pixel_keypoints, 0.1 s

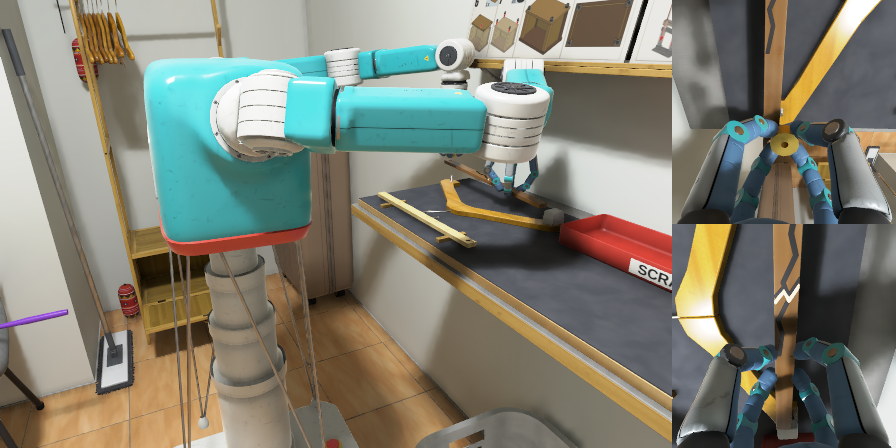R 352 -75 961, 4 91 42, 91 13 -38, 22, tips 0 -16 122, 19 0 122, 0 19 122, -17 0 122. L 271 -172 1113, 5 93 36, -35 35 -87, 19, tips 0 17 122, 17 0 122, 0 -16 123, -16 0 123. Base. Camera 366, -5 -93 -37

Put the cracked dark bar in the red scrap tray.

R681350486670438482683440483t498517490i480499490m492478488r518499490 L616312500612392506614388494t500484491i477503486m501522487r524503486
